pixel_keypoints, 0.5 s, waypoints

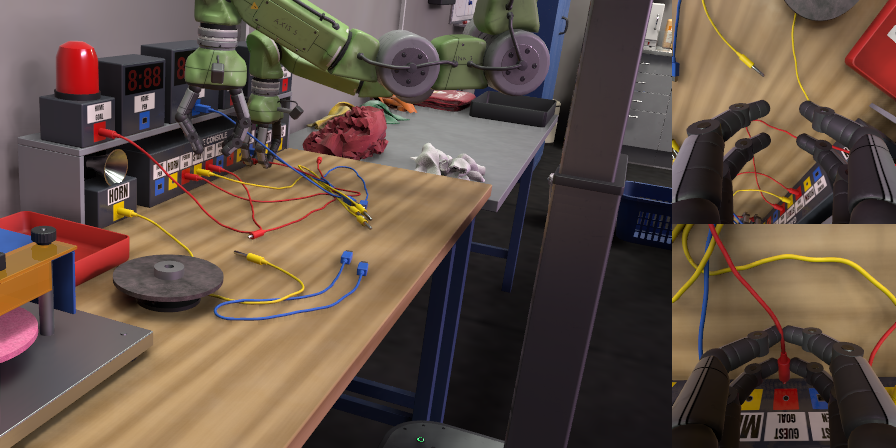R -167 -137 1660, -11 94 33, -36 28 -89, 0, tips 19 -7 144, 18 5 144, -18 11 145, -18 -12 145. L -193 -126 1190, -10 94 32, -99 -4 -17, 27, tips 19 22 147, 18 -21 146, -18 -21 146, -18 21 146. Base. Camera 461, 9 -94 -32

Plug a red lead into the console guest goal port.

R426326502425404503419408500t500506497i500489494m500484493r500516493 L380266500361379500394382501t500500500i500499500m500500500r500501500 B500500500
